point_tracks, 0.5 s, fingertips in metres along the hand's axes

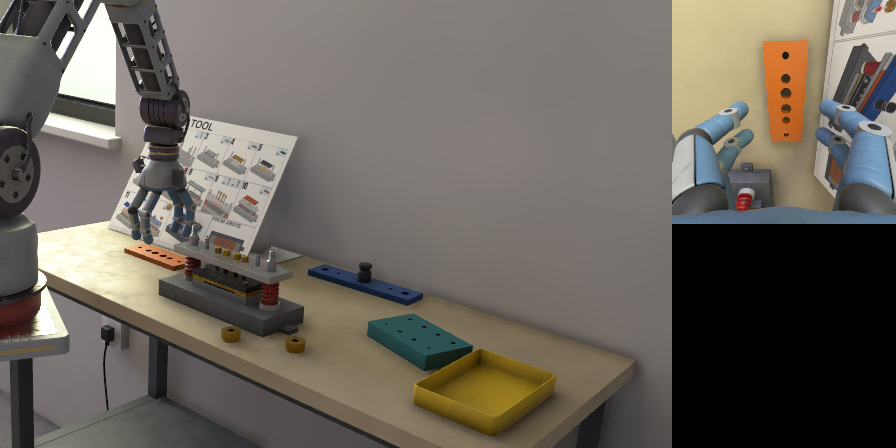R -353 16 1624, -8 97 24, 62 -14 77, 79, tips 19 -47 147, 18 47 146, -18 47 147, -18 -47 147. Camera 1308, 8 -97 -25
0: (162.4, 172.4, 1.596)
1: (141.3, 234.4, 1.586)
2: (179.6, 227.1, 1.662)
3 thumb: (0.019, -0.047, 0.147)
4 index: (0.018, 0.047, 0.146)
5 middle: (-0.018, 0.047, 0.147)
6 ring: (-0.018, -0.047, 0.147)

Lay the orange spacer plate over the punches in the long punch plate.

0: (160.2, 181.4, 1.609)
1: (139.1, 243.0, 1.600)
2: (177.4, 235.1, 1.677)
4 index: (0.018, 0.048, 0.147)
